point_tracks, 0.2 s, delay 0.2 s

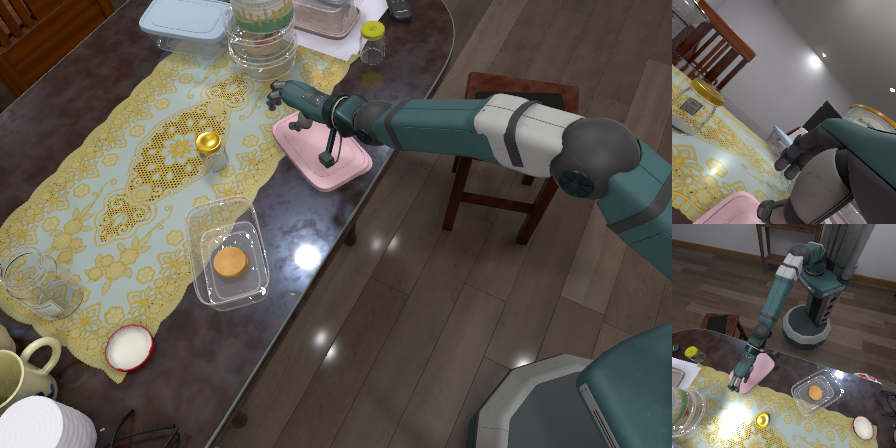R -102 -215 1044, -41 12 90, -66 -72 -20, 37, tips 15 21 125, 21 72 125, 4 73 125. Camera 840, -4 -51 -86
0: (305.5, 92.8, 0.935)
1: (293.1, 124.6, 1.049)
2: (273.6, 102.5, 1.038)
3: (0.015, 0.021, 0.125)
4: (0.021, 0.072, 0.125)
5: (0.004, 0.073, 0.125)

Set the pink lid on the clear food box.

0: (281.1, 93.1, 0.942)
1: (269.2, 123.2, 1.055)
2: (249.4, 101.3, 1.041)
4: (0.021, 0.072, 0.126)
